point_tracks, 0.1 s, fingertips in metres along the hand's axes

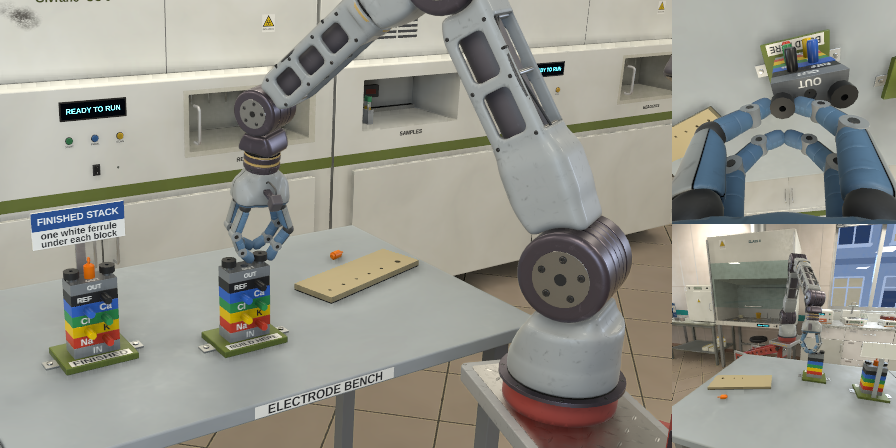R -136 42 1552, -10 89 44, -91 9 -39, 18, tips 18 -18 146, 18 16 146, -18 6 141, -18 -6 141. Base. Camera 699, 3 -95 -32
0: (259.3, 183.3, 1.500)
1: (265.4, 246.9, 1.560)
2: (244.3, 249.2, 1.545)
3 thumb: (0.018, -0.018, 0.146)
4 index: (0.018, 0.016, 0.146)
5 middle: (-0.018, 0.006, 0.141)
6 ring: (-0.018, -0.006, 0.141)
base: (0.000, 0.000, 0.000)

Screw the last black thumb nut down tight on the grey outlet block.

0: (259.9, 183.2, 1.500)
1: (266.9, 248.5, 1.552)
2: (253.4, 247.6, 1.554)
3 thumb: (0.018, -0.004, 0.141)
4 index: (0.018, -0.002, 0.138)
5 middle: (-0.018, -0.001, 0.139)
6 ring: (-0.018, 0.000, 0.138)
